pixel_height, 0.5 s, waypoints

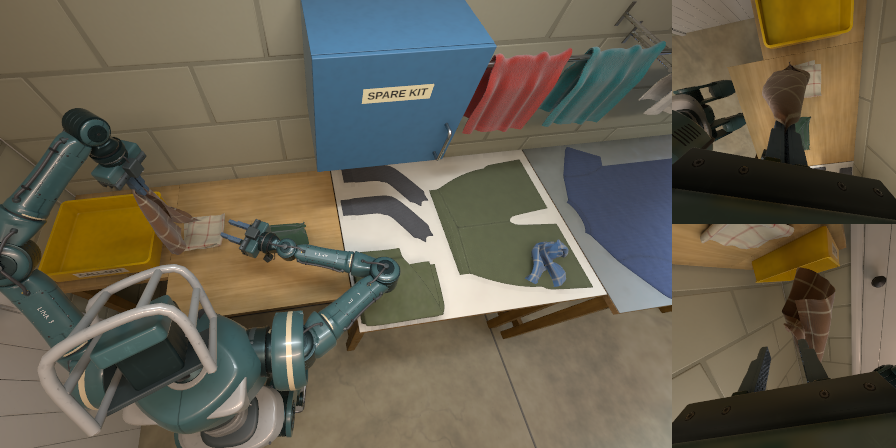R -324 861 458, -94 3 35, -35 1 -94, 39. L -494 657 466, 0 100 -1, 25 1 97, 2. Base. Camera 1080, 2 87 49, 100 -2 0

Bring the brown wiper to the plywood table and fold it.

R205220221562491481500 L141188423500500500498
